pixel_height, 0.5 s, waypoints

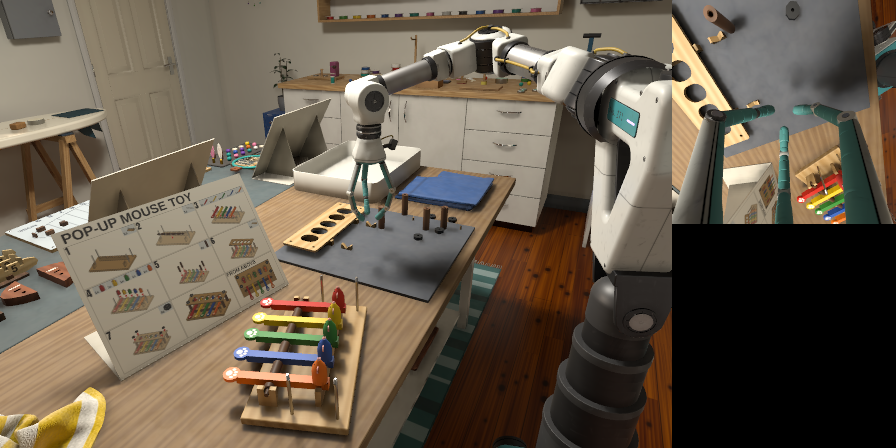R 66 476 1033, -1 100 -2, 13 -2 -99, 33, tips 0 -23 199, 19 11 200, -20 12 200. Base. Camera 612, -2 44 90, 100 4 0

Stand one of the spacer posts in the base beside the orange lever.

R381199101503502499501t500500500i500500500m500500499
